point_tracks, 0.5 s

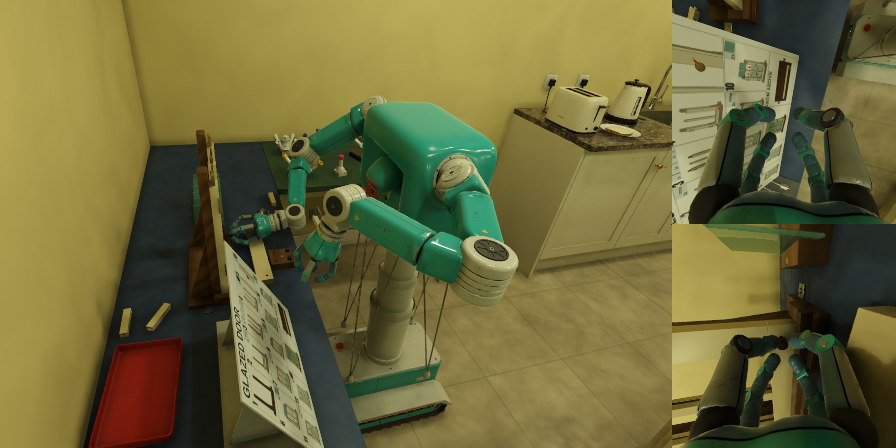R -342 30 1326, -95 25 -16, 27 95 -14, 19, tips 0 -16 123, 18 0 123, 0 17 123, -15 0 123. L -62 113 925, -38 73 57, 35 -45 82, 30, tips 0 22 124, 22 0 123, 0 -22 123, -22 0 123. Base. Camera 1585, 7 -83 -55
0: (267.8, 222.9, 1.345)
1: (231.1, 226.4, 1.329)
2: (233.9, 237.5, 1.323)
3: (0.000, -0.016, 0.123)
4: (0.018, 0.000, 0.123)
5: (0.000, 0.017, 0.123)
6: (-0.015, 0.000, 0.123)
10: (327.4, 234.8, 0.857)
11: (312.9, 265.9, 0.946)
12: (304.0, 277.8, 0.905)
13: (0.000, 0.022, 0.124)
14: (0.022, 0.000, 0.123)
15: (0.000, -0.022, 0.123)
16: (-0.022, 0.000, 0.123)
base: (0.000, 0.000, 0.000)

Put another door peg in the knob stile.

0: (268.0, 223.4, 1.346)
1: (231.9, 228.8, 1.329)
2: (233.7, 236.1, 1.325)
3: (0.000, -0.009, 0.123)
4: (0.011, 0.000, 0.123)
5: (0.000, 0.009, 0.123)
6: (-0.009, 0.000, 0.123)
10: (327.4, 234.8, 0.857)
11: (312.8, 265.8, 0.946)
12: (303.9, 277.8, 0.905)
14: (0.021, 0.000, 0.124)
